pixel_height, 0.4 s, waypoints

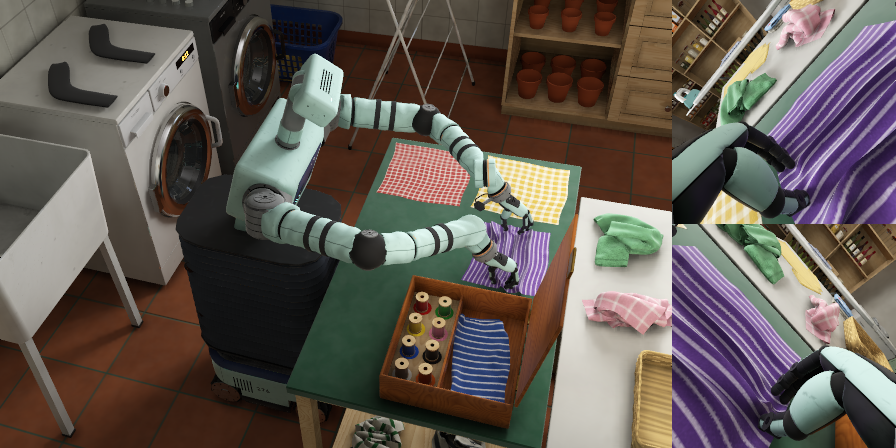R 361 1537 1348, 1 100 0, 95 -1 -31, 20, tips 12 18 105, 18 51 106, 3 51 105. L 424 1537 1545, 1 100 0, -96 1 30, 29, tips 12 -17 105, 17 -55 105, 4 -62 105. Base. Camera 1550, -4 69 72, 100 5 0

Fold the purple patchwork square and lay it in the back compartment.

R502282009500500500491t500502500i500495499m500493500 L513229009500500500496t500498500i500508500m500500500 B500500500
